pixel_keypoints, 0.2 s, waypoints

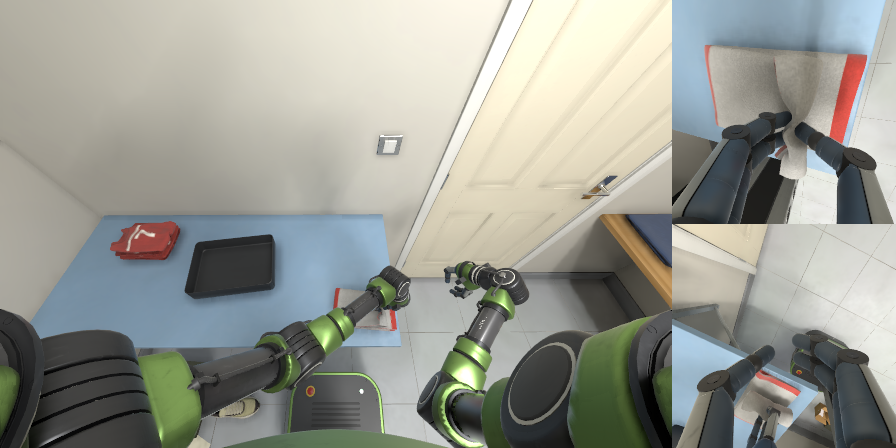R 414 217 877, -5 48 88, 50 77 -39, 19, tips 0 -19 145, 12 17 146, -12 17 147. L 162 308 918, -34 53 78, 94 26 23, 1, tips 0 19 143, 12 1 145, -12 2 145. Base. Head 0 54. Camera 1820, 0 -59 -81

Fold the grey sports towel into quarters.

R632574500611584498617594502t500500500i500500500m500500500 L561611518543624514541624517t500477489i500520488m500518489 B500500500
